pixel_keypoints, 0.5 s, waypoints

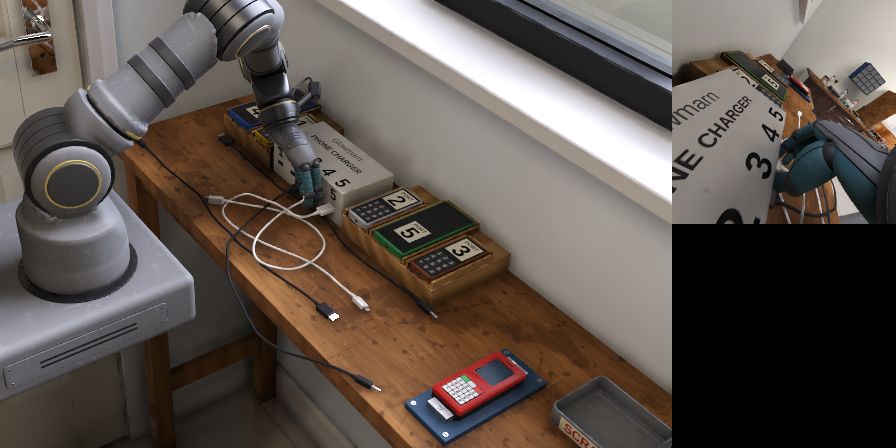R -45 -44 1482, 6 83 55, 40 48 -78, 21, tips 14 23 104, 18 57 105, 3 57 105. Base. Camera 1689, 5 -80 -60

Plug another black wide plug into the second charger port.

R467357490458448491471465497t500498500i500500500m500500500 B500500500
